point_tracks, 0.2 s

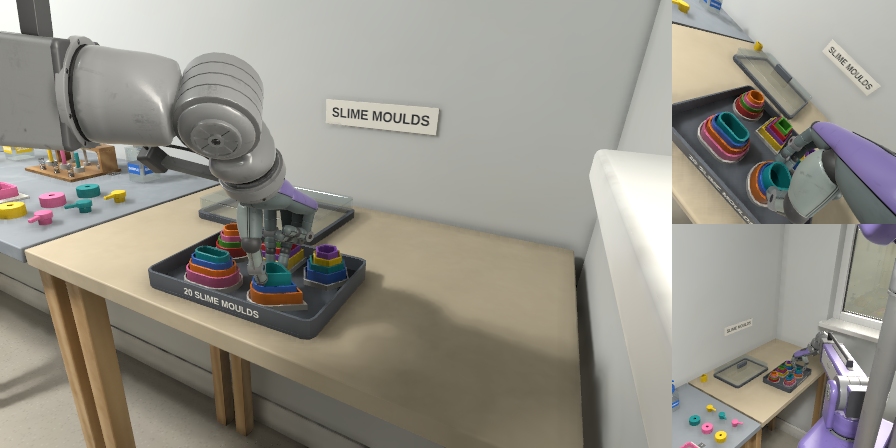R -83 51 509, -3 93 36, 28 -34 90, 30, tips 15 23 122, 24 68 123, 6 68 122, -8 29 66, -17 31 58. Base. Camera 293, 3 -93 -37
0: (265.7, 170.5, 0.465)
1: (260.1, 272.9, 0.486)
2: (277.3, 255.6, 0.531)
3: (0.015, 0.023, 0.122)
4: (0.024, 0.068, 0.123)
5: (0.006, 0.068, 0.122)
6: (-0.008, 0.029, 0.066)
7: (-0.017, 0.031, 0.058)
base: (0.000, 0.000, 0.000)

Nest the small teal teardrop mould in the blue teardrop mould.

0: (266.2, 175.1, 0.467)
1: (260.4, 277.1, 0.488)
2: (277.9, 259.0, 0.534)
3: (0.015, 0.023, 0.121)
4: (0.024, 0.069, 0.123)
5: (0.006, 0.069, 0.122)
6: (-0.007, 0.029, 0.065)
7: (-0.016, 0.031, 0.059)
